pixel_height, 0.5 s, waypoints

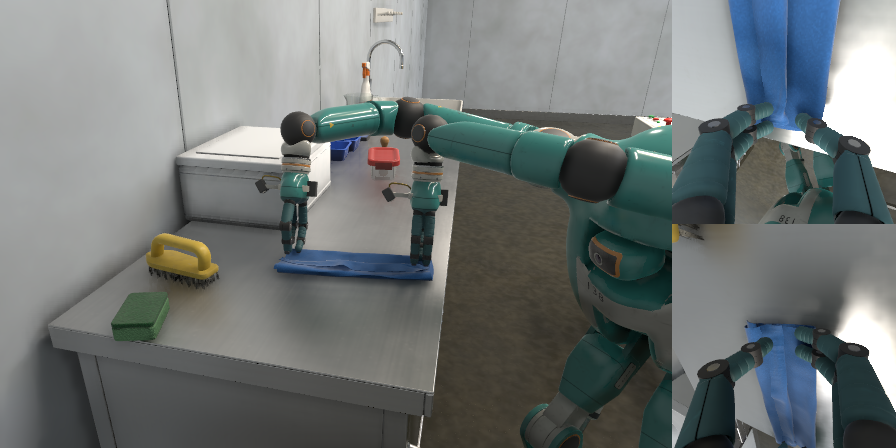R -92 430 907, -7 93 -35, 17 36 92, 24, tips 0 -21 145, 12 20 146, -12 20 146. L 166 432 864, -5 97 -24, 18 24 95, 24, tips 0 21 145, 12 -20 146, -12 -19 146. Camera 462, 0 39 92, 100 0 0

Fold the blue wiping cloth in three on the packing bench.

R288247031530499494501t500500500i500501500m500501500 L419256031523500496501t500501500i500499500m500500500
